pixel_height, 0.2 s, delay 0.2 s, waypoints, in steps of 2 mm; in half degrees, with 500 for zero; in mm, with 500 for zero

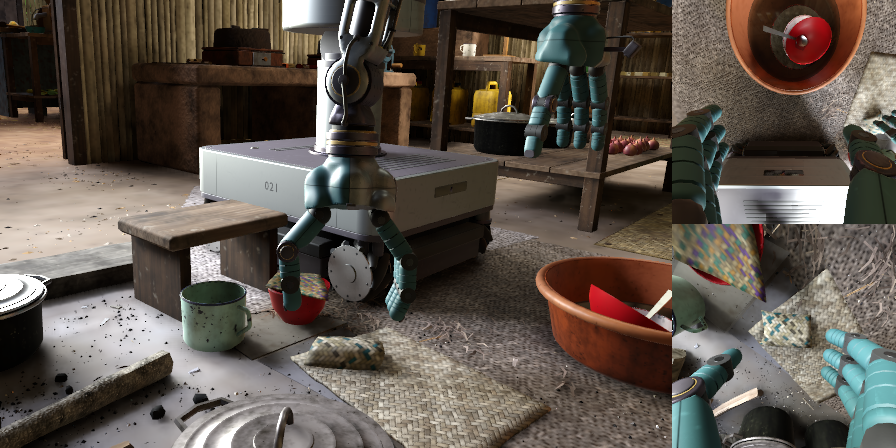R 29 358 913, 0 99 -11, 100 0 0, 143, tips 0 -89 232, 37 82 234, 0 82 234, -37 82 234. L 447 112 1168, 0 100 0, -67 0 -74, 202, tips 0 120 232, 37 -117 234, 0 -117 234, -37 -117 234. Camera 478, 1 25 97, 100 -3 0

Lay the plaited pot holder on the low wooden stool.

R345307049497508499498t500503500i500501500m500501500r500501500 L558139183
